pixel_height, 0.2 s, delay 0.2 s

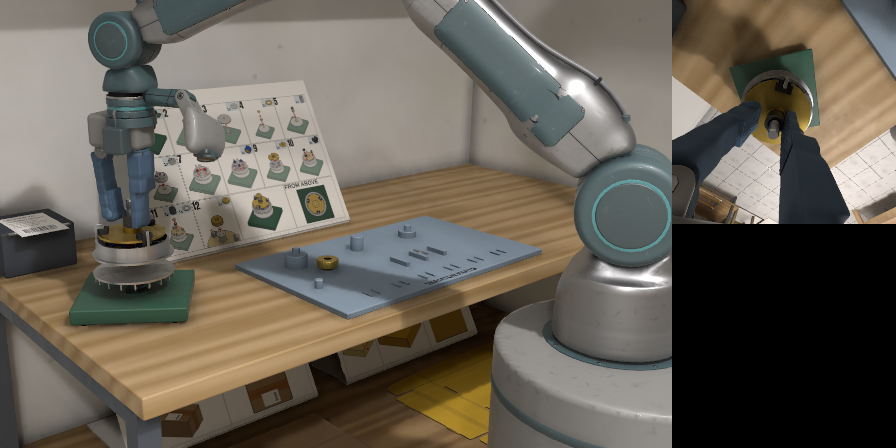R -280 326 1130, 0 100 0, 92 0 -39, 30. Base. Camera 460, 0 28 96, 100 -1 0

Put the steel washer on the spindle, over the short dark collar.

R144192169 B500500500
